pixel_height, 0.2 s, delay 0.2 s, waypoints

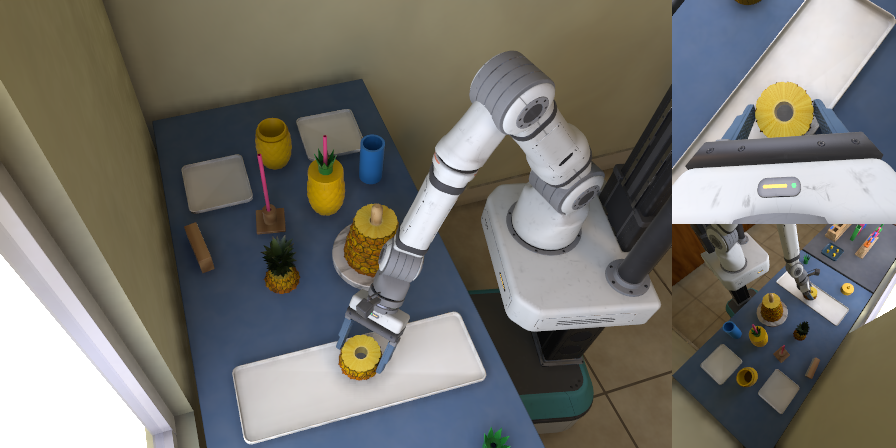R 50 1109 487, -32 82 -48, -84 0 55, 83. Camera 1162, 0 81 59, 100 0 0

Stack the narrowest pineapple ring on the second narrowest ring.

R365307132501499500494
